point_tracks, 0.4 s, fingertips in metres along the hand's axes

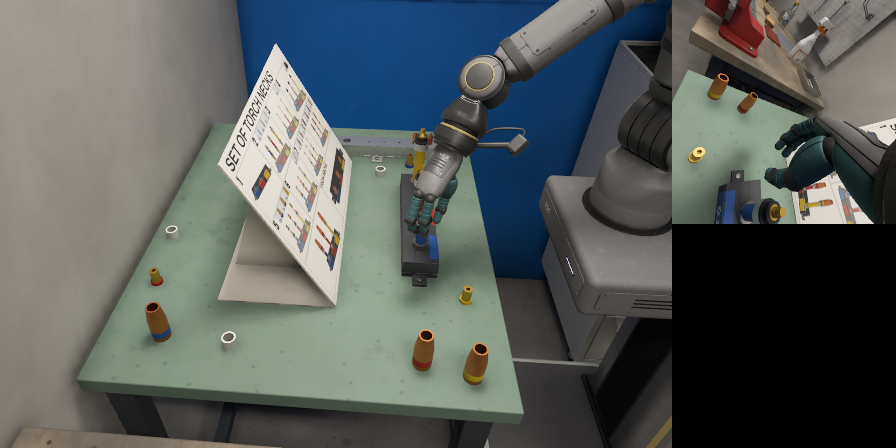R 142 -1 775, -1 76 64, -70 45 -55, 25, tips 13 21 104, 20 59 105, 5 59 105. Base. Camera 627, 0 -77 -64
0: (439.7, 155.2, 0.698)
1: (437.4, 215.7, 0.787)
2: (419.4, 229.2, 0.763)
3 thumb: (0.013, 0.021, 0.104)
4 index: (0.020, 0.059, 0.105)
5 middle: (0.005, 0.059, 0.105)
base: (0.000, 0.000, 0.000)

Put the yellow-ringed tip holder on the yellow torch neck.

0: (481.8, 205.6, 0.707)
1: (474.0, 258.8, 0.798)
2: (461.7, 276.0, 0.769)
3 thumb: (0.013, 0.020, 0.104)
5 middle: (0.005, 0.058, 0.105)
